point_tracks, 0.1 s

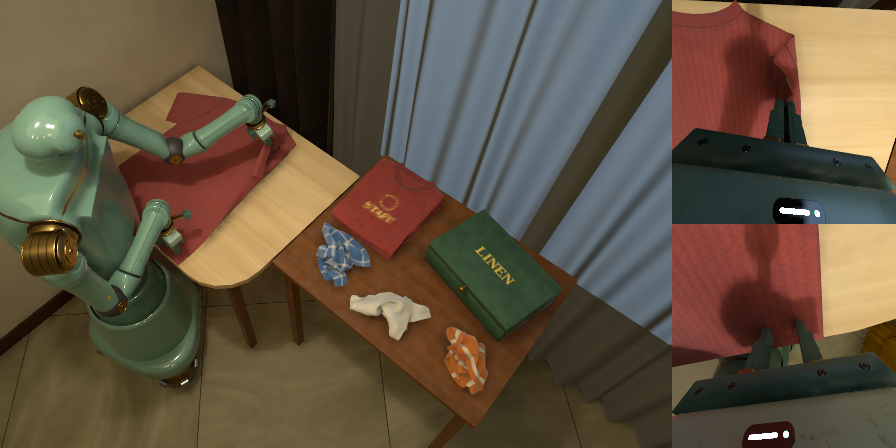R -551 80 1827, -2 54 84, 75 56 -34, 34. L -247 -303 1969, 20 37 91, 60 68 -41, 4. Base. Camera 1615, 2 -54 -84
0: (163.1, 228.0, 1.726)
1: (166.9, 242.1, 1.837)
2: (177.3, 251.4, 1.818)
10: (256.2, 122.1, 1.861)
11: (268.9, 142.0, 1.964)
12: (265.3, 138.0, 1.974)
base: (0.000, 0.000, 0.000)

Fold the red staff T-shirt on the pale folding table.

0: (165.4, 229.4, 1.723)
1: (168.0, 242.7, 1.835)
2: (180.2, 253.6, 1.813)
10: (256.2, 122.1, 1.860)
11: (268.7, 141.7, 1.965)
12: (265.6, 138.3, 1.973)
